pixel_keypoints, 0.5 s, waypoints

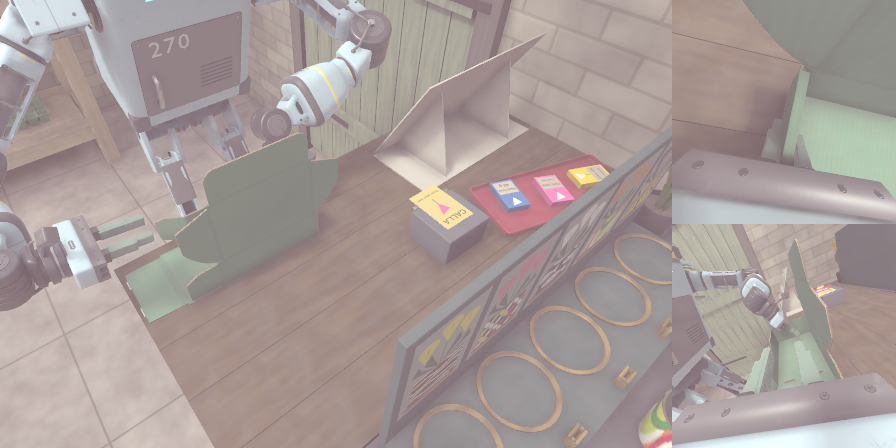R -339 11 777, 78 -35 51, 59 68 -43, 31. L -77 -23 1007, 28 88 39, -79 44 -42, 9. Base. Camera 736, 0 -69 -73

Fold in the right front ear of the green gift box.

R233503565302479570306493592 L449412504463488505469482501
